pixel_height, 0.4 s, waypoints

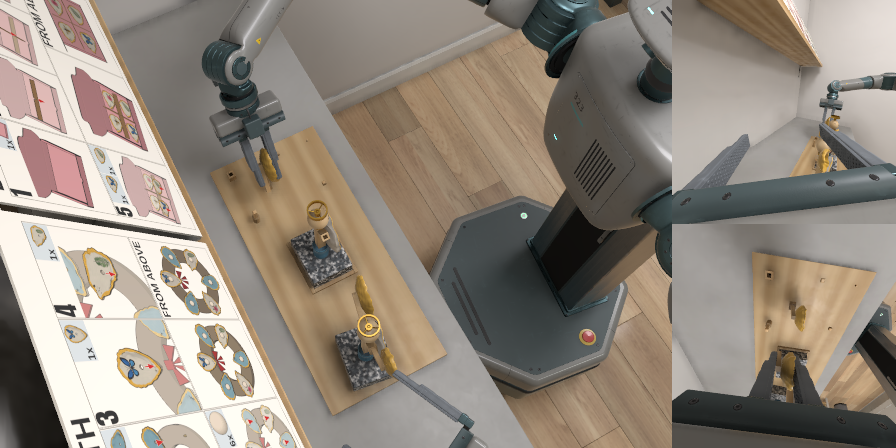R -153 1249 638, 20 90 -39, 89 1 46, 25. L 45 1116 153, -79 7 61, 58 -23 78, 128. Base. Camera 1404, -1 92 39, 100 1 0

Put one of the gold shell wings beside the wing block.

R298184216466500480475 L374413288 B500500500
